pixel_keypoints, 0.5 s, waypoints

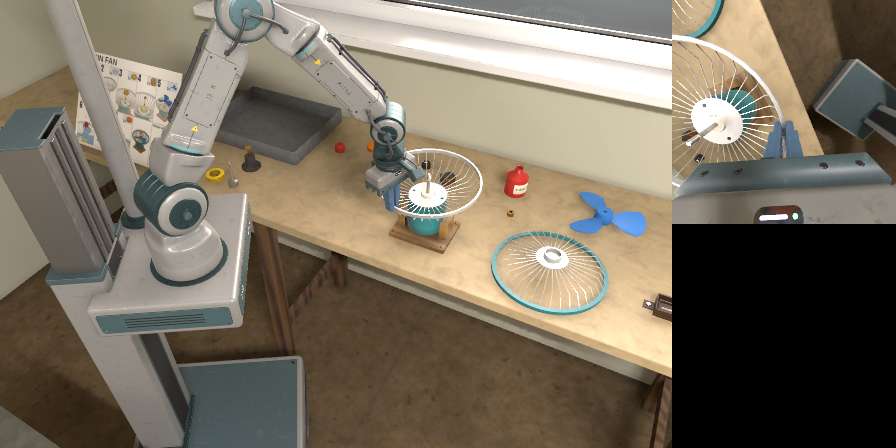R 129 -45 1274, 11 70 70, -76 52 -40, 4. Base. Camera 1753, -5 -75 -66

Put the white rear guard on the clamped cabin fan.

R556406503558465500553471501 B500500500
